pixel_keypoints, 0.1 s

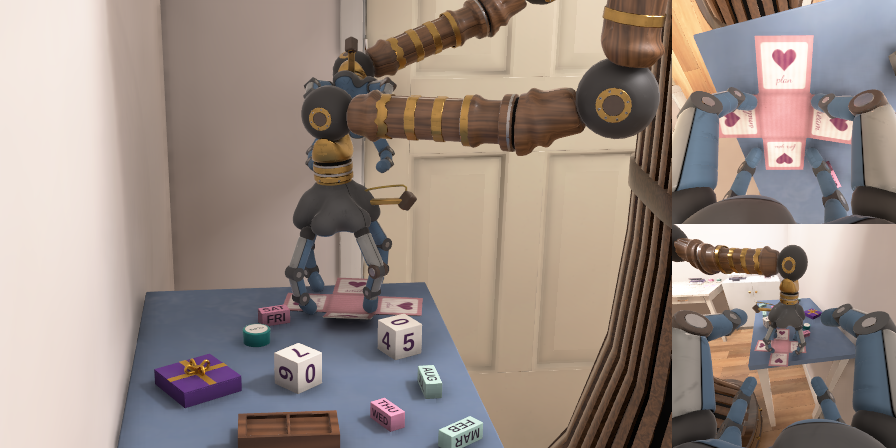R 23 -153 1877, -4 50 -86, -70 60 39, 140, tips 0 -80 179, 80 0 179, 0 80 179, -80 0 179. L 10 105 1699, 7 95 30, 62 19 -76, 108, tips 0 64 179, 63 0 178, 1 -64 178, -64 1 178. Base. Camera 1472, 0 -95 -31

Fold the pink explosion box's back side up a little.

R514323500546319499479410500t500500500i500500500m500501500r499500500 L498491500526613505483589495t500488500i488500500m499512500r512499500
